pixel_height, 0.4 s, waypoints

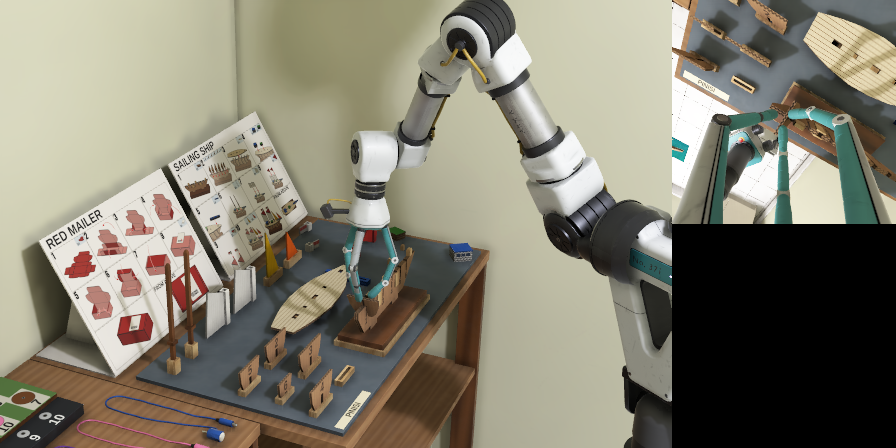R 63 983 1849, -5 99 -9, 41 11 91, 20, tips 0 -18 200, 14 6 199, -14 7 199. Base. Camera 1118, 0 41 91, 100 -1 0

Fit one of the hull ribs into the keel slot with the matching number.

R362293132500501499503t500500500i501504501m499503502 B500500500
